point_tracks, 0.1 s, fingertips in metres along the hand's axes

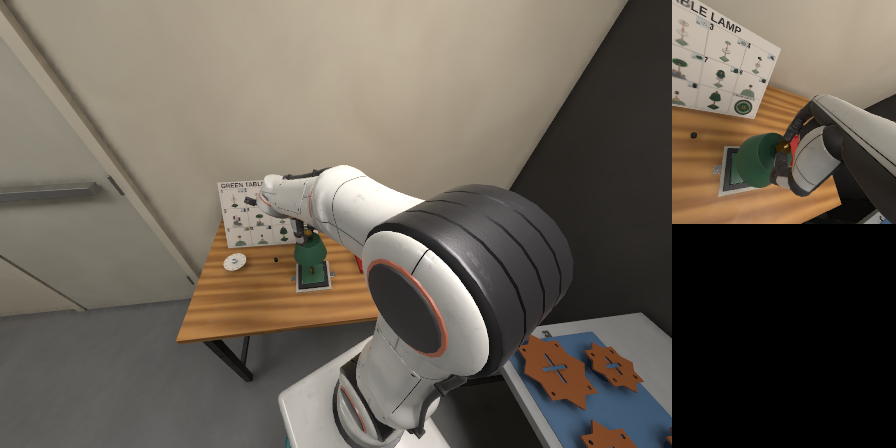R -90 42 770, 1 75 67, 39 -62 68, 10, tips 25 43 154, 25 85 157, 9 64 89, -15 60 80, -31 59 72. Camera 797, 0 -73 -68
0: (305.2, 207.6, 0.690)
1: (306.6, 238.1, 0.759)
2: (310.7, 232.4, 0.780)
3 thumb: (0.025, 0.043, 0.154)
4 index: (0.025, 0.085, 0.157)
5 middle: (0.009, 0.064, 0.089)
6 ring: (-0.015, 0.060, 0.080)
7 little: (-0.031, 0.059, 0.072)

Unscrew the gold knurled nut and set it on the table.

0: (305.7, 207.5, 0.687)
1: (308.3, 237.1, 0.761)
2: (309.3, 233.0, 0.775)
3 thumb: (0.024, 0.048, 0.153)
4 index: (0.026, 0.078, 0.154)
6 ring: (-0.015, 0.061, 0.079)
7 little: (-0.030, 0.059, 0.072)
